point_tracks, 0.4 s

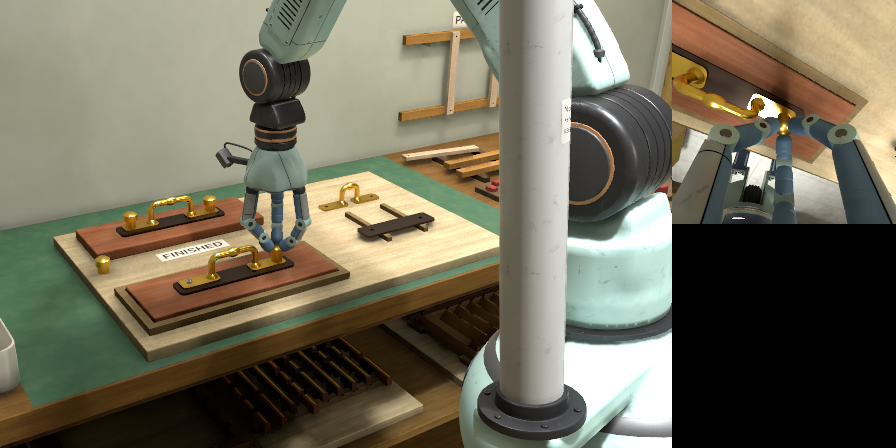R -88 25 1194, -2 92 39, 85 -19 49, 11, tips 0 -14 146, 12 6 145, -11 7 145. Base. Camera 575, 2 -92 -40
0: (275.0, 163.4, 1.147)
1: (266.6, 241.8, 1.187)
2: (284.9, 237.6, 1.202)
3: (0.000, -0.014, 0.146)
4: (0.012, 0.006, 0.145)
5: (-0.011, 0.007, 0.145)
base: (0.000, 0.000, 0.000)

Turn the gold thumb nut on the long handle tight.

0: (275.1, 164.3, 1.147)
1: (269.6, 239.3, 1.198)
2: (282.0, 241.5, 1.192)
3: (0.000, -0.010, 0.145)
4: (0.008, 0.004, 0.143)
5: (-0.008, 0.003, 0.144)
